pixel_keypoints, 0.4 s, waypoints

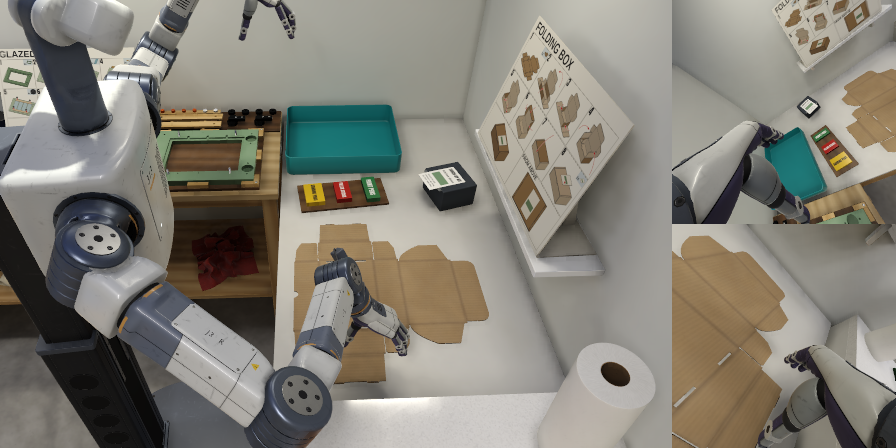R 76 251 1153, -15 79 59, 98 4 20, 96, tips 15 -12 123, 21 106 124, 4 106 125, -13 107 122, -28 104 102. L -167 -458 1310, -1 73 68, -99 9 -11, 96, tips 15 12 123, 21 -106 124, 4 -106 125, -13 -107 122, -28 -104 102. Base. Camera 1854, 1 -73 -68

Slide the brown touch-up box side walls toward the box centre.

R546616501t500500500i500500500r500500500l500500500 L435163511415238510462234510 B500499500
